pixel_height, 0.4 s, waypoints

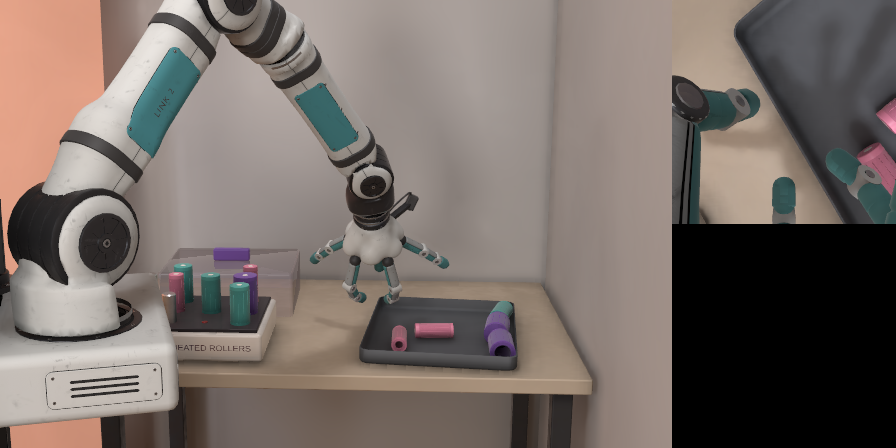R 69 461 1622, 8 86 51, -14 52 -85, 63, tips 0 -39 147, 113 -37 129, 23 32 146, -23 32 146, -112 -36 129. Base. Camera 554, 0 22 98, 100 0 0

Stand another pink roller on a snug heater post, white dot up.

R399306057479491503499t500500500i500500500m500500500r500500500l500500500 B500500500
